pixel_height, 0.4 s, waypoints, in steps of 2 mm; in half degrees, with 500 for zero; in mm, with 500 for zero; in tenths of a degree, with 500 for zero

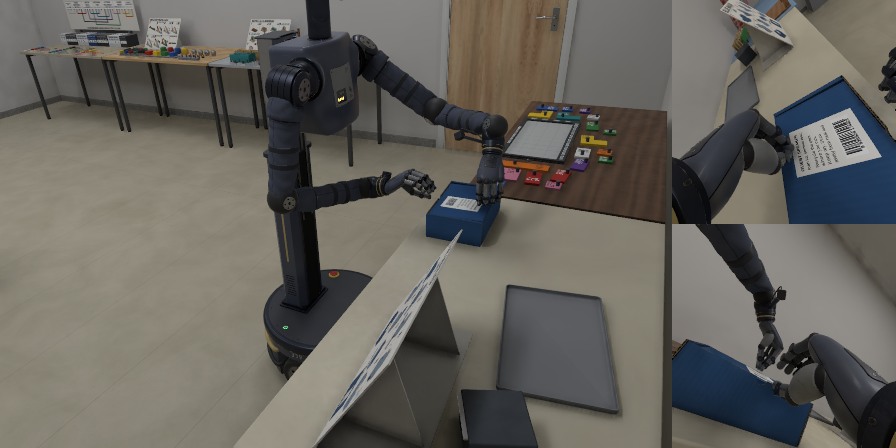R 251 703 1464, 80 39 -45, 31 -92 -24, 18, tips 15 30 124, 21 63 125, 4 63 125, -13 64 122, -28 66 109. L 395 703 1381, 0 100 0, 31 0 95, 0, tips 14 -43 123, 22 -51 126, 4 -52 125, -12 -51 121, -28 -53 109. Base. Camera 1543, -3 48 88, 100 6 0

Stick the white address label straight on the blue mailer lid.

R427203396507495523499t500500500r500499500l500500500 L473199417500500500501t501498499i500501499m500501500r500500500l500499500 B500500500
